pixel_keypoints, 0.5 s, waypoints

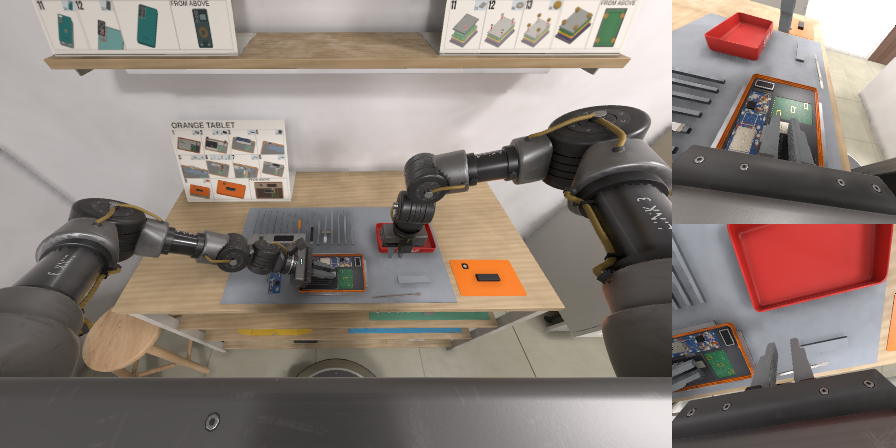R 178 89 673, 0 61 79, 100 -1 0, 19. L -17 149 695, 87 28 40, 2 80 -60, 13. Base. Head 0 52. Camera 669, 0 -61 -79

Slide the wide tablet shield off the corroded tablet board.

R567508501 L434524490470549507470536507 B500500500
